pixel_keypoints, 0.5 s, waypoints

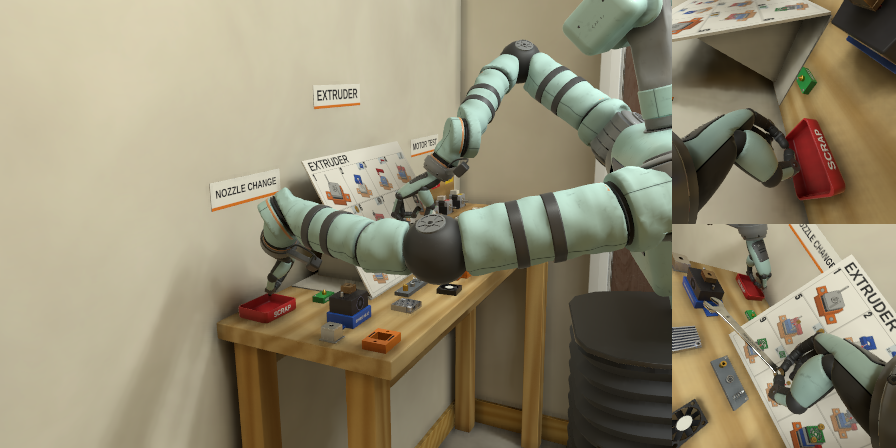R 155 6 1228, 5 98 22, -98 0 19, 0, tips 15 29 91, 15 49 92, 5 29 64. L -120 124 1121, -39 87 29, -21 23 -95, 0, tips 17 -30 91, 16 -47 92, 6 -37 52. Base. Camera 404, -4 -97 -22

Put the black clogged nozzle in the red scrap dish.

R574415500580503500570503500t504526479i506476478m500500500 L456523509429607508432603508t500491495i502509494m500500500 B500500500
